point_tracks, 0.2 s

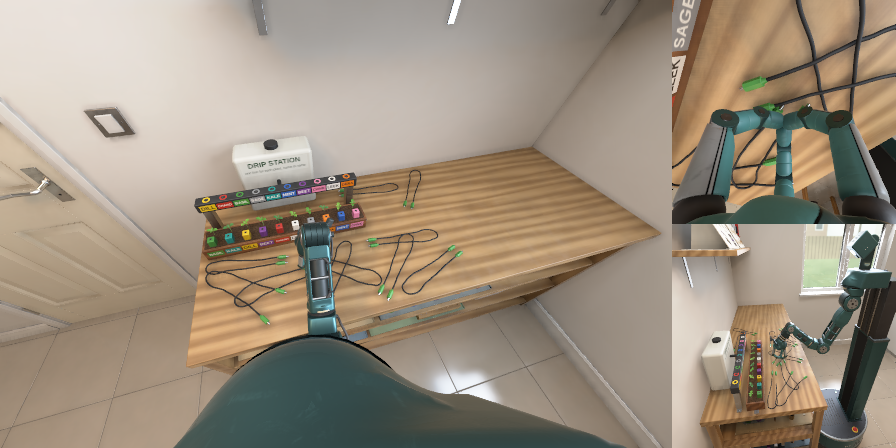R -76 125 758, 0 63 77, 38 72 -59, 0, tips 0 -8 140, 5 3 139, -7 4 140. Base. Camera 708, 0 -64 -77
0: (309.3, 239.4, 0.665)
1: (311.6, 257.5, 0.763)
2: (313.5, 262.3, 0.752)
3: (0.000, -0.008, 0.140)
4: (0.005, 0.003, 0.139)
5: (-0.007, 0.004, 0.140)
base: (0.000, 0.000, 0.000)

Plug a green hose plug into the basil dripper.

0: (309.2, 238.7, 0.662)
1: (311.6, 257.0, 0.761)
2: (313.5, 261.9, 0.749)
3: (0.000, -0.005, 0.136)
4: (0.004, 0.002, 0.136)
5: (-0.004, 0.003, 0.136)
